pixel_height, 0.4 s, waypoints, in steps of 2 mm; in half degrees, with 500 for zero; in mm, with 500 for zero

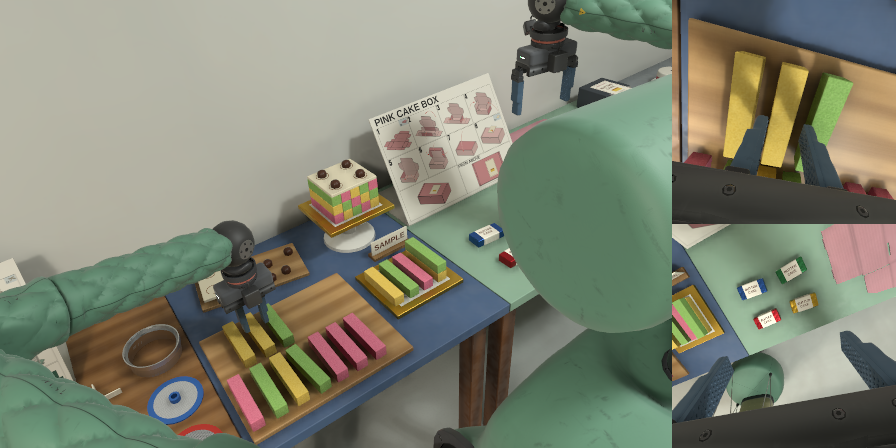R 374 498 1075, -1 100 0, 93 0 35, 110. L -273 799 807, 1 100 0, 84 0 54, 34. Camera 1642, -7 58 81, 99 12 0

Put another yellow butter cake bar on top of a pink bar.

R540101571 L256331405500500501500
